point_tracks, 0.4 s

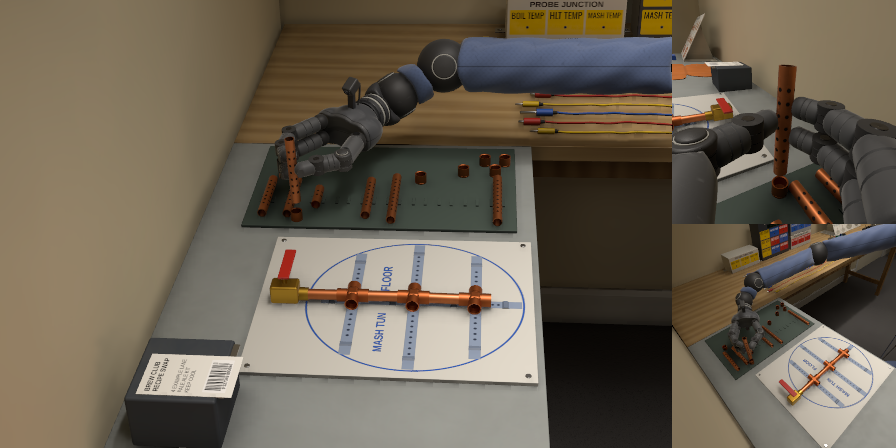R -60 -91 1726, -61 48 -63, -79 -29 55, 9, tips 0 -16 176, 15 15 177, -15 15 177. Base. Camera 913, -5 -85 -52
0: (343.5, 130.7, 1.802)
1: (303.4, 166.0, 1.718)
2: (289.1, 161.3, 1.734)
3: (0.000, -0.016, 0.176)
4: (0.015, 0.015, 0.177)
5: (-0.015, 0.015, 0.177)
base: (0.000, 0.000, 0.000)

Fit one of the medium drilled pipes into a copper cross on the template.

0: (343.5, 138.0, 1.809)
1: (301.4, 172.7, 1.728)
2: (291.4, 169.4, 1.739)
3: (0.000, 0.000, 0.169)
4: (0.015, 0.003, 0.172)
5: (-0.015, 0.002, 0.172)
